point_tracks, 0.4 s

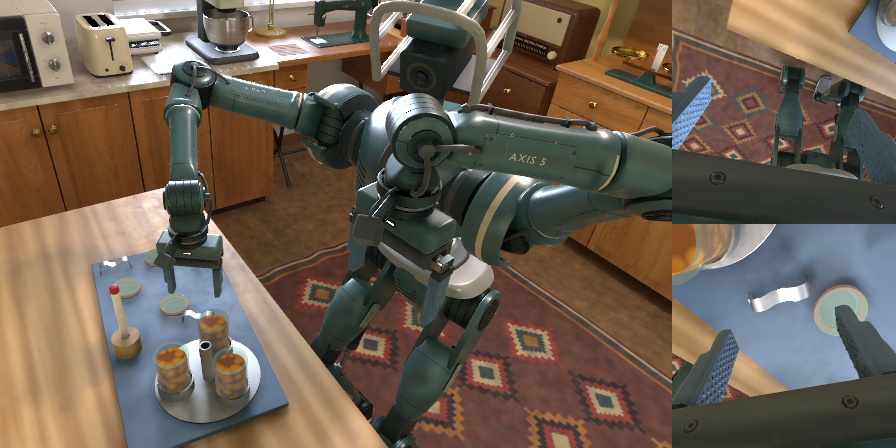R -276 125 1024, -7 81 58, -100 -8 -1, 79. L 68 76 647, -7 81 58, -68 -47 56, 110. Base. Camera 818, 7 -81 -58
0: (188.5, 238.3, 0.954)
1: (219.0, 289.2, 1.024)
2: (168.7, 285.0, 1.023)
10: (404.7, 203.4, 0.577)
11: (353.2, 257.5, 0.683)
12: (431.2, 313.8, 0.610)
base: (0.000, 0.000, 0.000)

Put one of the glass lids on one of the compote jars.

0: (166.6, 245.2, 1.001)
1: (197.3, 293.4, 1.071)
2: (149.2, 289.3, 1.070)
10: (404.5, 203.5, 0.577)
11: (353.1, 257.7, 0.683)
12: (431.2, 314.0, 0.610)
